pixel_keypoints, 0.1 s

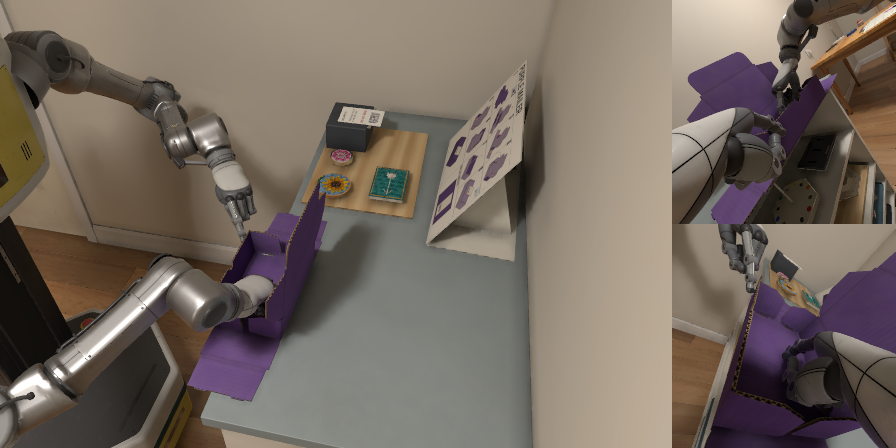R -154 183 1110, 7 66 75, 57 -64 51, 0, tips 27 86 102, 32 119 131, 6 44 70, -10 41 64. L -215 10 1268, 19 90 39, -46 -27 85, 0, tips 27 -84 103, 31 -118 132, 6 -44 69, -10 -40 64. Base. Camera 1689, -1 -74 -68

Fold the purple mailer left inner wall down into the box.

R411588509417648505425638506t500499501i497483505m501500499r500500500 L387428515401500512404503512t500501500i500499500m500500500r500500500 B500500500
